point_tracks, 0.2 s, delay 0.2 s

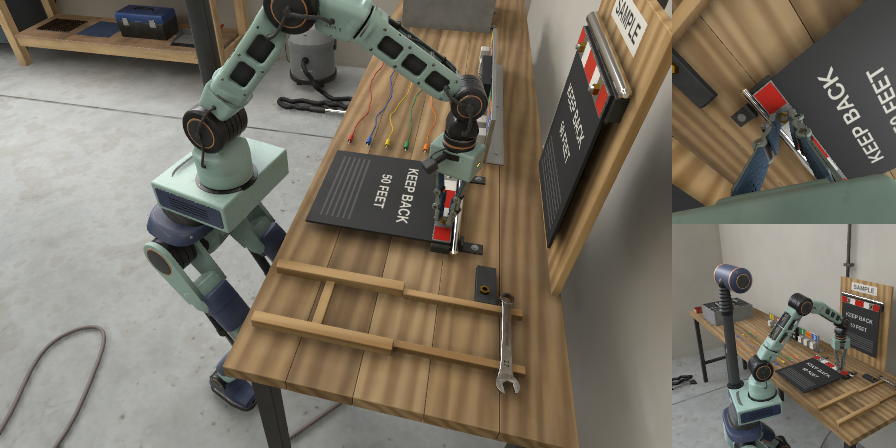R 246 -23 1049, 1 75 67, -80 -39 45, 16. Base. Camera 750, -1 -74 -67
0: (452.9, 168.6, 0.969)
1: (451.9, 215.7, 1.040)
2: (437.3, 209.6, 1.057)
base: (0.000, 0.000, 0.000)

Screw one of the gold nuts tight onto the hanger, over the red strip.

0: (452.1, 169.1, 0.969)
1: (445.9, 217.2, 1.039)
2: (441.4, 208.9, 1.060)
